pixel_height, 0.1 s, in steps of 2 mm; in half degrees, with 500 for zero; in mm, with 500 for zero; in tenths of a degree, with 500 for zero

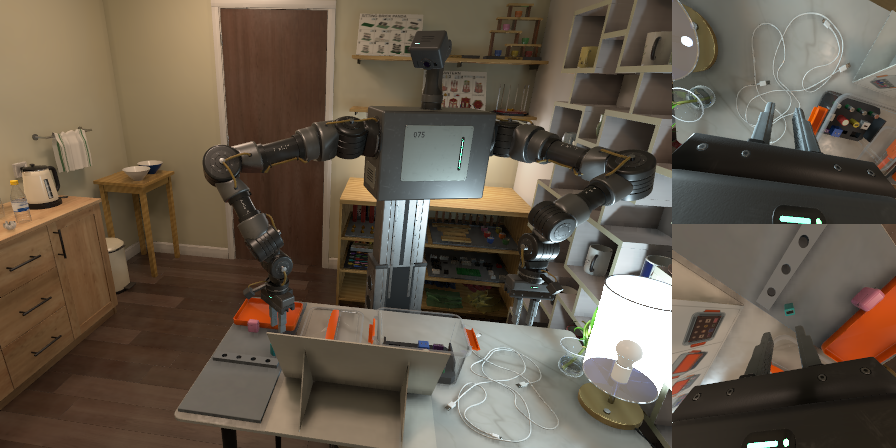R -151 714 1007, 0 100 1, -66 0 75, 32. L 522 605 907, -3 100 -9, -100 -3 5, 26. Base. Camera 838, 1 36 93, 100 -3 0

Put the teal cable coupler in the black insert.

R272331049500502500500 L522319116 B500500500
